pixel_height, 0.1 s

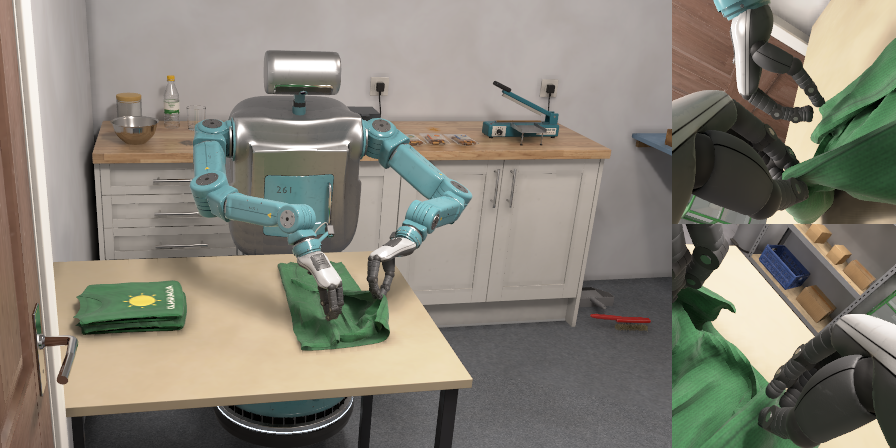R 25 794 1562, 10 99 2, 50 -3 -87, 8, tips 15 36 124, 21 59 125, 4 59 125. L 138 770 1619, -7 90 -43, 73 34 59, 2, tips 15 -39 124, 21 -55 125, 4 -56 125. Base. Camera 856, 2 35 94, 100 -5 0

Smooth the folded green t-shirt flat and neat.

R337312057502501499504t500497501i500501501m500501500 L380293085497500503499t501499500i500500499m500500500 B500500500
